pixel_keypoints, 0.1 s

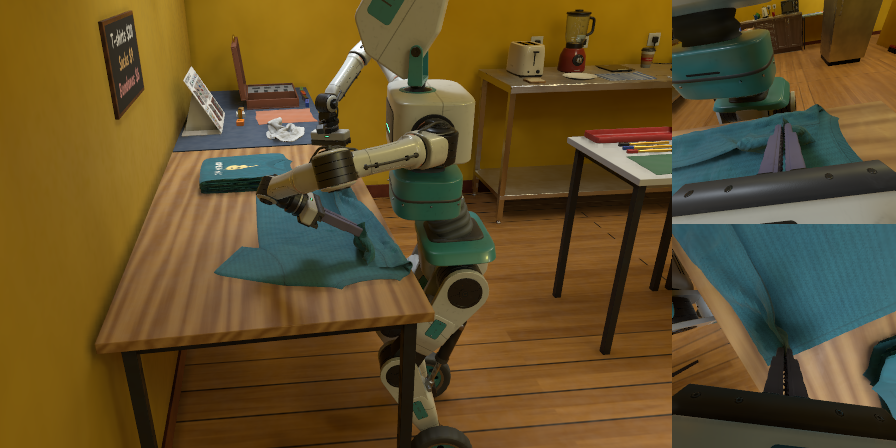R -3 -166 1996, 11 91 41, -89 -10 45, 3. L 55 16 1542, 86 40 31, 14 41 -90, 5. Base. Camera 734, -2 -91 -41

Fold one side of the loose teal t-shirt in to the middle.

R494372500504420500495421500 L483477499522509497520501502 B500500500
